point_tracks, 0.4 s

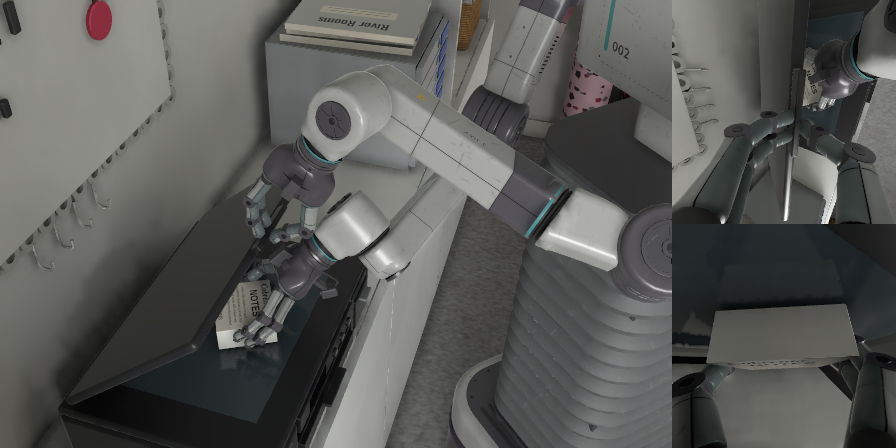R -143 136 1190, -73 60 33, 17 63 -76, 94, tips 0 -56 146, 12 55 147, -12 55 147. L -100 0 1035, -49 56 67, 81 58 11, 4, tips 0 24 145, 12 3 144, -12 3 144. Camera 1003, 0 -77 -63
0: (298.3, 265.1, 1.150)
1: (240.9, 284.6, 1.233)
2: (246.5, 336.6, 1.146)
3: (0.000, -0.056, 0.146)
4: (0.012, 0.055, 0.147)
5: (-0.012, 0.055, 0.147)
10: (302.3, 169.8, 0.955)
11: (268.6, 227.9, 1.036)
12: (254.3, 217.9, 1.034)
13: (0.000, 0.024, 0.145)
14: (0.012, 0.003, 0.144)
15: (-0.012, 0.003, 0.144)

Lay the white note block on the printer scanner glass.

0: (298.7, 267.4, 1.154)
1: (241.5, 286.7, 1.237)
2: (247.1, 338.8, 1.150)
3: (0.000, -0.058, 0.146)
4: (0.012, 0.056, 0.147)
5: (-0.012, 0.056, 0.147)
10: (301.6, 170.5, 0.956)
11: (267.1, 227.8, 1.037)
12: (255.1, 219.4, 1.035)
13: (0.000, 0.011, 0.140)
14: (0.012, 0.010, 0.140)
15: (-0.012, 0.010, 0.140)
